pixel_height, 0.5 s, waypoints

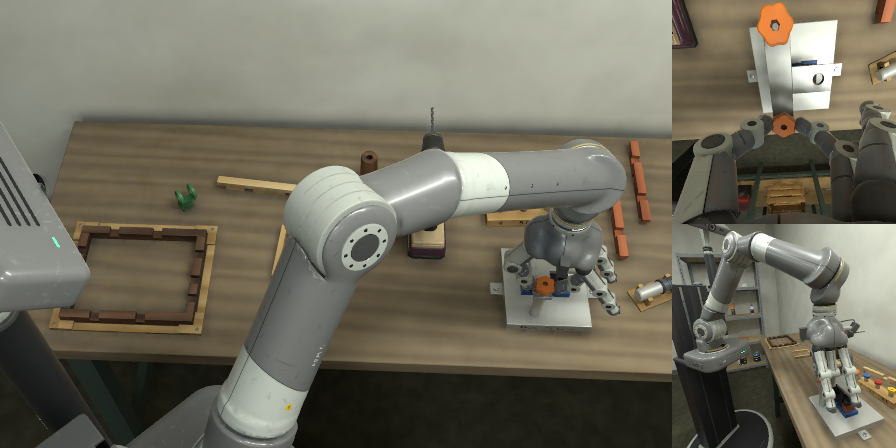R 331 1162 695, 0 100 0, 99 0 -17, 27, tips 0 -26 175, 30 104 172, 0 24 178, -30 107 171. Base. Camera 1282, -1 82 57, 100 1 0

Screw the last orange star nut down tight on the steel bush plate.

R544281121500581500486t500521492i500494502m500465484r500499500 B500500500
